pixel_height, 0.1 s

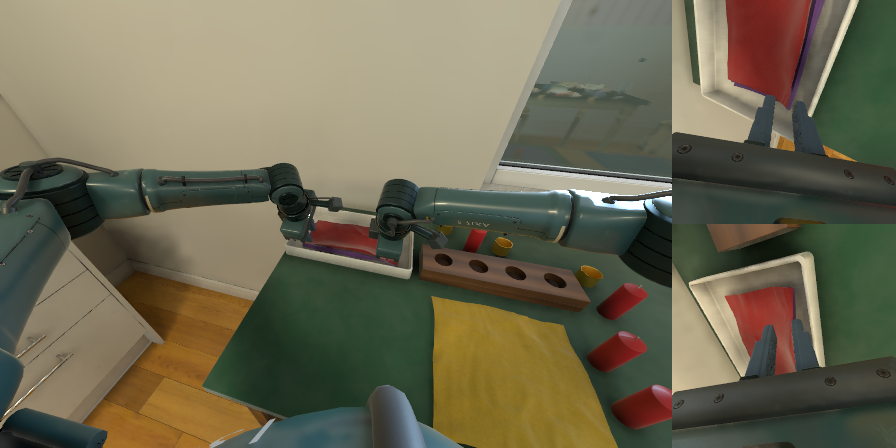R 124 407 415, 11 91 41, -25 42 -87, 19. L -68 406 471, 12 90 41, -24 43 -87, 21. Base. Camera 482, 0 62 78, 100 0 0

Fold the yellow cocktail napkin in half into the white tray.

R387245089497500501503 L307230089497500501500 B500500500
